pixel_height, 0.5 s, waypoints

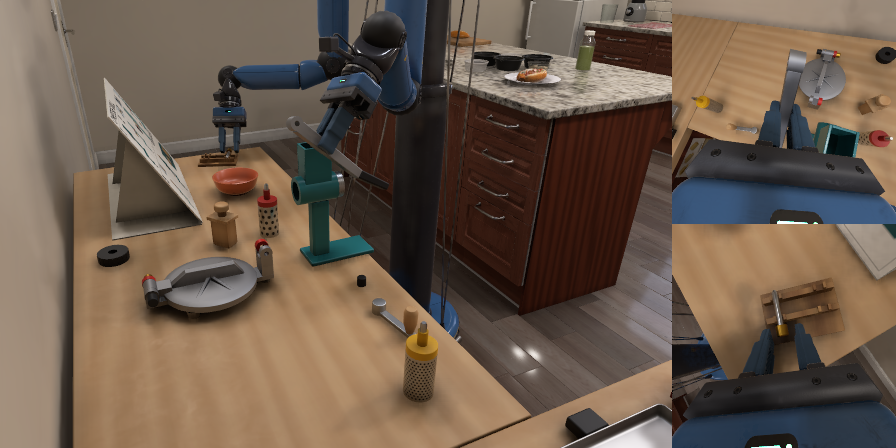R -326 502 1515, 1 82 -57, -100 0 -2, 32. L -22 270 833, -46 71 -54, -54 26 80, 15. Base. Camera 532, 0 45 89, 100 1 0

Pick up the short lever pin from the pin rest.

R228147029500500500468 L324142263500500500485 B500500500
